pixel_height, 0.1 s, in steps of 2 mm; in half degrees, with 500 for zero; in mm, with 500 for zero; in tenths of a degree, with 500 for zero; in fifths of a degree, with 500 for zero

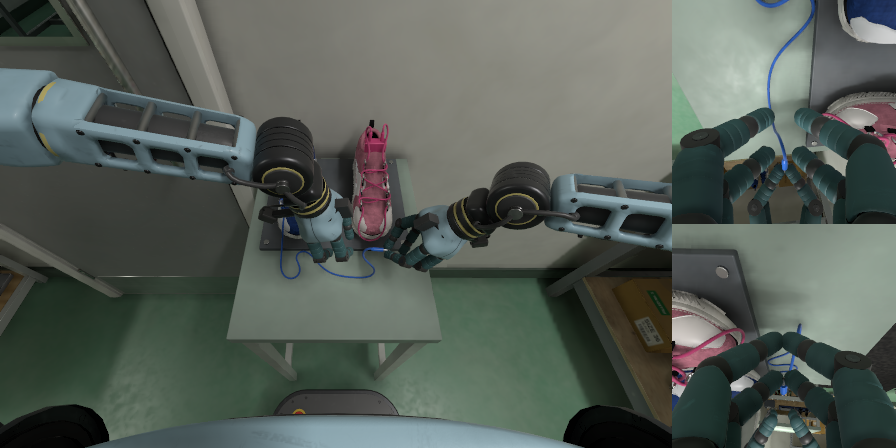R 115 464 254, -53 84 9, -2 10 -100, 0, tips 19 -7 131, 19 6 131, -19 8 132, -19 -8 131. L 4 433 255, 28 96 7, 6 -9 99, 15, tips 19 16 131, 19 -15 131, -19 -15 131, -19 15 131. Base. Head 0 55. Camera 1371, 0 83 56, 100 0 0

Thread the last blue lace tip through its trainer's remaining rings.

R372235464505500506500t500501499i500497499m500494497r500506498 L313227479503502487501t500500500i500500500m500500500r500500500 B500500500
